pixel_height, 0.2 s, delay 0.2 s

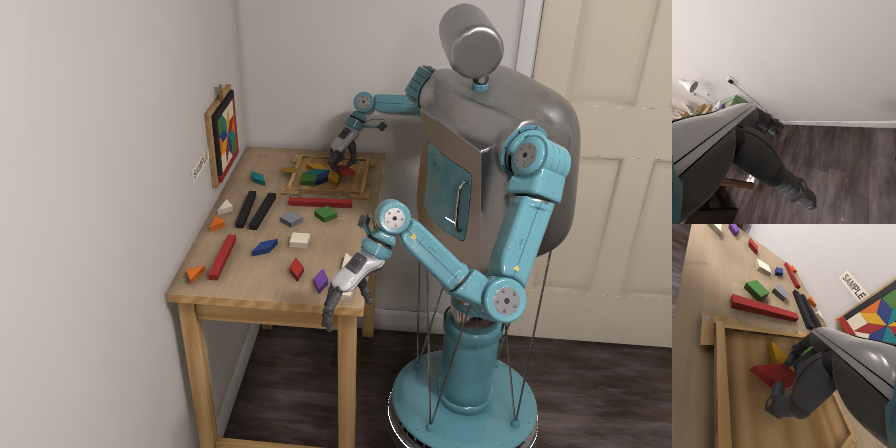R 18 1014 1975, 1 100 -1, -79 0 -62, 18, tips 17 24 107, 17 69 108, 6 45 63. L 21 904 1118, 0 100 0, 76 0 65, 96, tips 15 12 123, 21 -106 124, 4 -106 125. Base. Camera 1052, 0 53 85, 100 0 0

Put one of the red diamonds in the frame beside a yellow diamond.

R342172025500500500485t500505499i502494498m500500500 L347310148
